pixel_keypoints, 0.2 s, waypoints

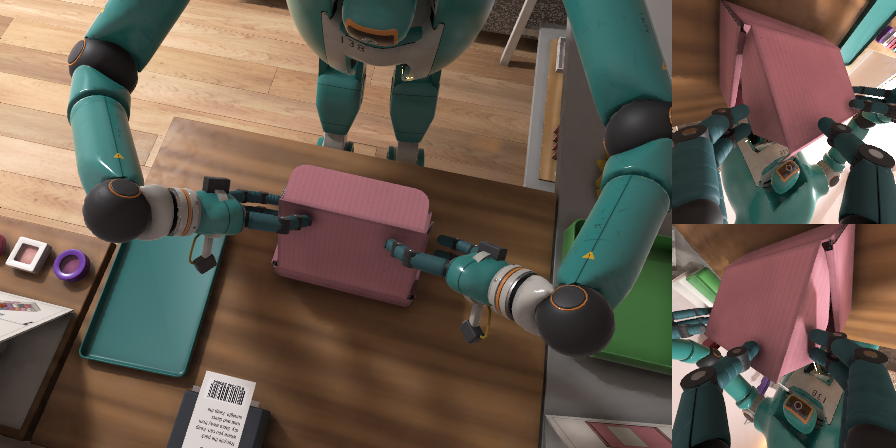R -73 -15 710, 74 0 67, -64 -28 71, 56, tips 0 -37 146, 12 36 146, -12 36 146. L 119 34 682, -52 -27 81, -84 -6 -55, 76, tips 0 47 146, 12 -46 147, -12 -45 146. Base. Camera 817, -1 -39 -92

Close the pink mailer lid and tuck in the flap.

R375482500465493503436474498t500501500i500500500m500499500 L645582507558534511603536501t500496500i500508500m500508500
